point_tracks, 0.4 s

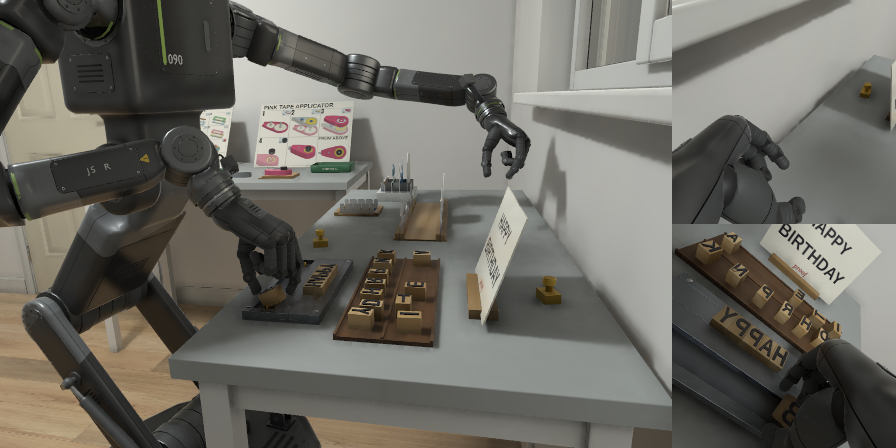R -93 91 711, 6 97 26, 98 0 -21, 23, tips 15 21 124, 15 73 125, 6 43 74, -10 40 66, -22 39 59. L 341 -109 1008, -32 94 -14, -72 -14 68, 19, tips 15 -23 124, 15 -70 125, 6 -44 75, -10 -40 66, -21 -39 60. Base. Camera 292, -4 -97 -25
0: (264.4, 205.6, 0.680)
1: (258.4, 284.5, 0.715)
2: (285.8, 285.2, 0.706)
3: (0.015, 0.021, 0.124)
4: (0.015, 0.073, 0.125)
5: (0.006, 0.043, 0.074)
6: (-0.010, 0.040, 0.066)
7: (-0.022, 0.039, 0.059)
10: (513.3, 119.0, 1.025)
11: (489.4, 170.4, 1.021)
12: (507.1, 171.6, 0.994)
13: (0.015, -0.023, 0.124)
14: (0.015, -0.070, 0.125)
15: (0.006, -0.044, 0.075)
16: (-0.010, -0.040, 0.066)
17: (-0.021, -0.039, 0.060)
base: (0.000, 0.000, 0.000)

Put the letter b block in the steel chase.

0: (263.5, 207.6, 0.669)
1: (256.0, 286.9, 0.706)
2: (283.9, 289.5, 0.692)
3: (0.015, 0.020, 0.124)
4: (0.015, 0.074, 0.125)
7: (-0.021, 0.039, 0.060)
10: (513.3, 119.1, 1.025)
11: (489.4, 170.4, 1.021)
12: (507.2, 171.7, 0.994)
13: (0.015, -0.023, 0.125)
15: (0.006, -0.044, 0.074)
17: (-0.021, -0.039, 0.059)
base: (0.000, 0.000, -0.001)
